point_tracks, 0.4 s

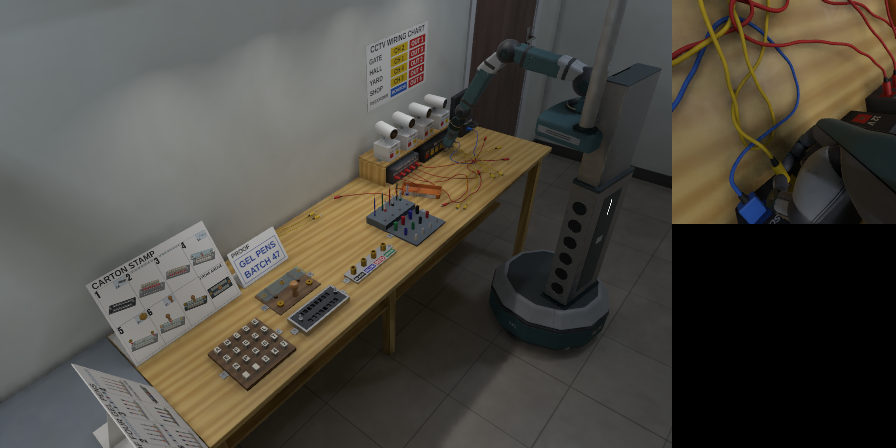R 579 -406 2546, 9 13 99, -52 85 -7, 1, tips 18 34 107, 18 56 109, 6 45 63. Base. Camera 1243, -6 -80 -59
0: (450.3, 137.3, 2.428)
1: (448.1, 142.6, 2.547)
2: (446.0, 146.1, 2.546)
3: (0.018, 0.034, 0.107)
4: (0.018, 0.056, 0.109)
5: (0.006, 0.045, 0.063)
base: (0.000, 0.000, 0.000)

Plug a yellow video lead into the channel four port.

0: (448.4, 136.5, 2.433)
1: (446.2, 141.9, 2.552)
2: (444.2, 145.2, 2.551)
3: (0.020, 0.053, 0.095)
4: (0.022, 0.039, 0.097)
5: (0.006, 0.044, 0.064)
